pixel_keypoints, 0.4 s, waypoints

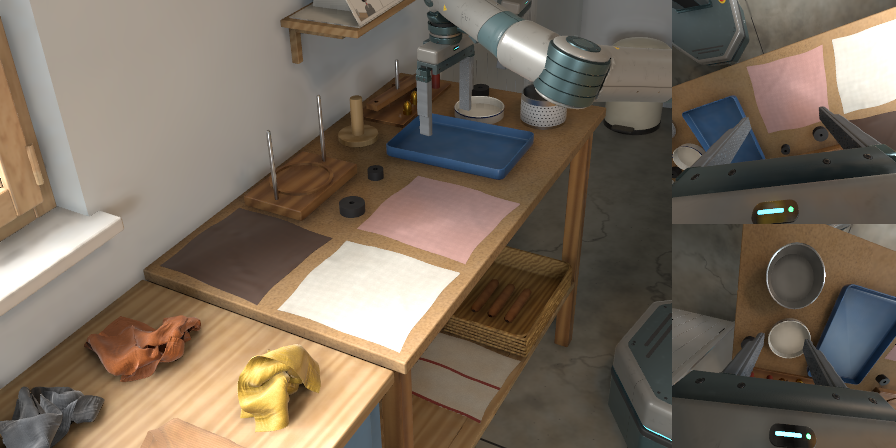R 437 -424 2150, -6 83 56, -43 48 -76, 73. L 227 -222 1726, 8 84 54, -66 45 -60, 128. Base. Camera 990, -7 -84 -54

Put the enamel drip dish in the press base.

R677214501661273495663288502 L608256500587358500629319500
